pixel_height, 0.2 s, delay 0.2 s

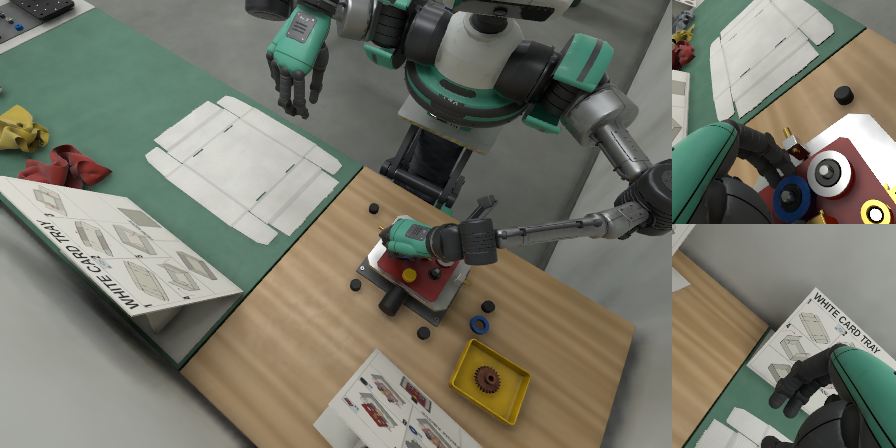R -38 407 463, 0 100 0, -54 0 -84, 23, tips 15 28 124, 24 66 126, 6 66 125, -10 40 66, -21 39 60. L 165 671 312, 1 100 0, 80 -1 -60, 35, tips 15 -21 124, 24 -72 126, 6 -71 125, -10 -42 56, -22 -42 51. Base. Camera 766, 2 87 49, 100 -3 0

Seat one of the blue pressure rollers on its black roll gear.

R306102359t500500500i500501500m500500500l500499500 L403247105500500500511t500505500i500494500m500494500r500501505l501501504 B500500500
